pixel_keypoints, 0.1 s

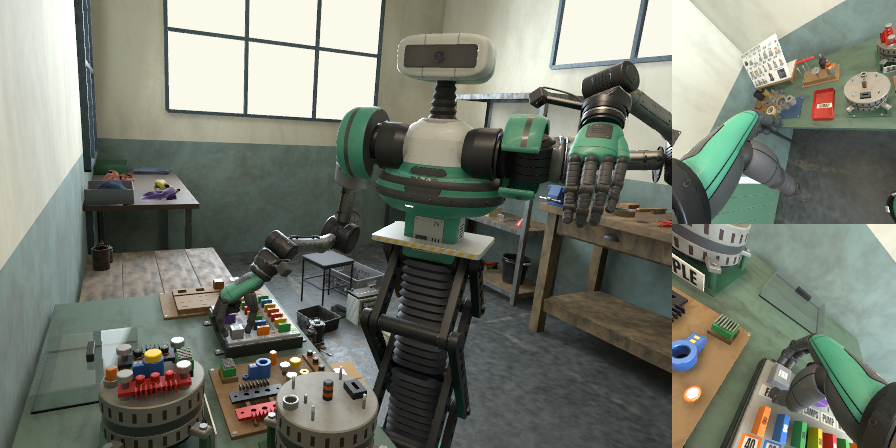R -234 247 1085, -6 98 19, -93 1 -37, 37, tips 15 20 124, 24 72 125, 6 73 125, -10 40 61, -21 39 56. L 363 -21 703, -6 97 22, 49 -16 86, 96, tips 15 12 123, 21 -106 124, 4 -106 125, -13 -107 122, -28 -104 102. Base. Camera 554, 6 -97 -22

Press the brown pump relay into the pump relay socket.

R401572497410644496389646498t500501500i500500500m500499500r500498502l500500502 L750359500 B500500500
